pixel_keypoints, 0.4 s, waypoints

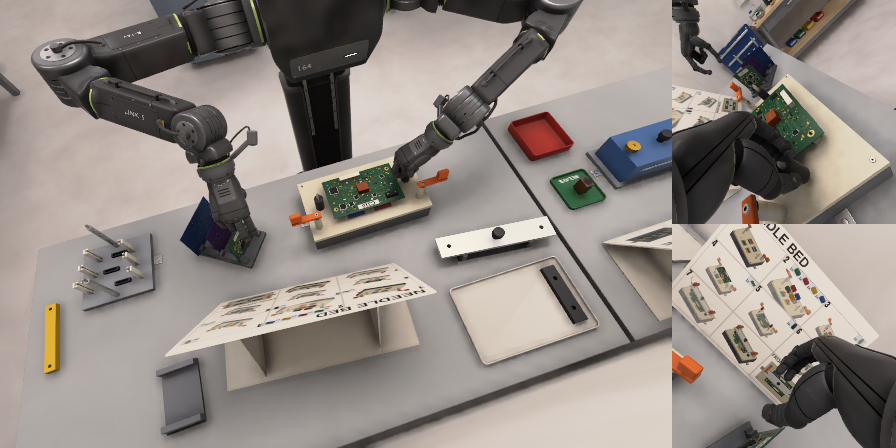R -176 -3 696, 7 46 88, 30 83 -46, 36, tips 13 15 105, 20 64 105, 6 64 105, -9 34 55, -18 33 50. L 169 -130 837, 5 45 89, 95 -29 9, 14, tips 12 -24 104, 20 -49 106, 5 -52 105, -8 -36 47, -18 -35 43. Base. Camera 794, -7 -46 -89

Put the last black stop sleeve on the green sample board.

R392447500t500500500m500500500l500500500 L575375515572422512564424514t501487496i499507497m501507498r500501500l500500500 B500500500
